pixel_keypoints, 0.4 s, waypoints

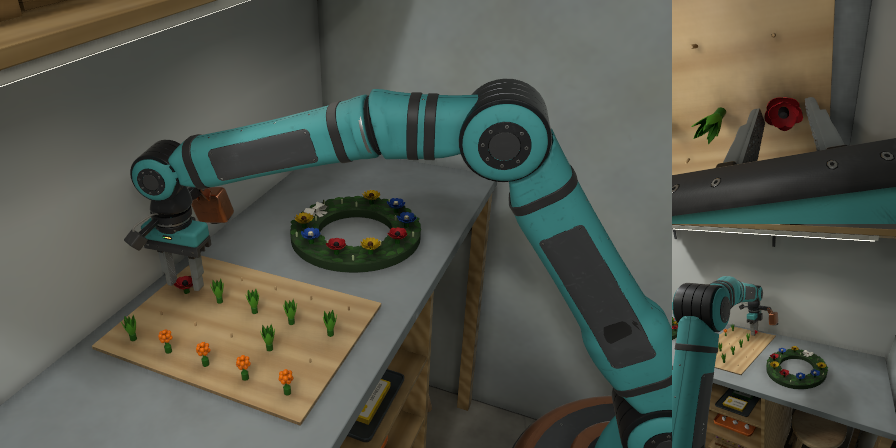R -279 103 1145, 4 86 51, -94 -14 31, 46. Camera 692, -4 -86 -51

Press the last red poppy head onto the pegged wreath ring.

R338499500361586502337578498
